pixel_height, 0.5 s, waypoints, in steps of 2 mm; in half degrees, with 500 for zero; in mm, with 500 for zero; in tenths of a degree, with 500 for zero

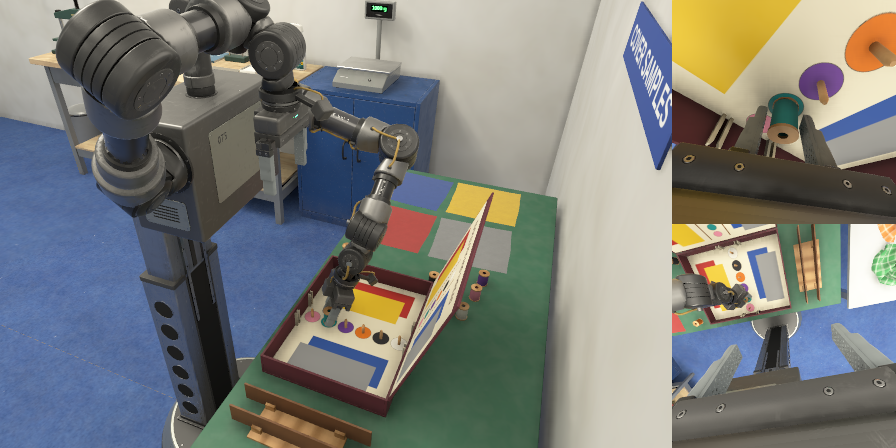R -87 390 747, 0 100 0, -37 0 -93, 110. L -18 922 931, -33 94 -5, 15 0 -99, 41. Base. Camera 1752, 0 56 83, 100 0 0

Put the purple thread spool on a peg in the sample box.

R285171681 L327309425500500500501 B500500500
